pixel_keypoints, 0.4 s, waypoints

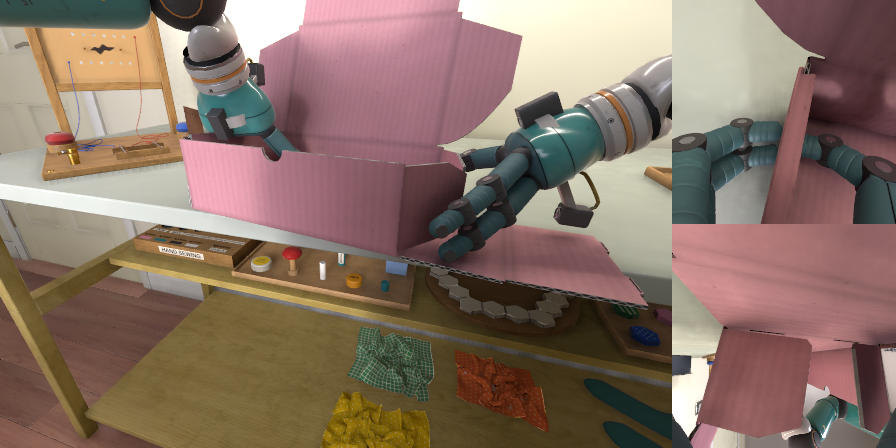R 96 -26 334, -85 37 39, -22 42 -88, 126, tips 0 -101 126, 12 100 130, -12 103 128. L -102 -64 456, 12 60 79, 96 13 -25, 7, tips 0 14 129, 12 -9 129, -12 -11 131. Base. Head 17 25. Camera 936, 0 -90 -43

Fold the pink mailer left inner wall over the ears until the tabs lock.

R716383500t500500500i500502498m500500500 L397315519435435501422432501t500498499i500500500m500505497 B500500500 E499500
